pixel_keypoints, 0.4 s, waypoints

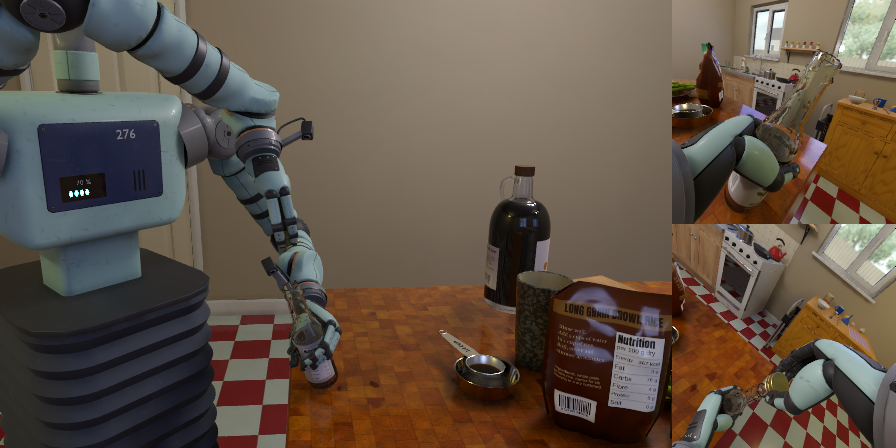R -67 15 689, 19 94 29, 14 27 -95, 21, tips 12 22 104, 19 55 105, 3 56 105. L -48 200 717, -37 69 -62, -87 -2 49, 5, tips 13 -27 102, 19 -48 102, 6 -40 101. Camera 429, 0 -97 -25

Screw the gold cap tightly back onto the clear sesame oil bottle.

R431388500450510490452519510t503521493i499487496m501492497 L496611501461708499472711503t505467483i498513495m498507495
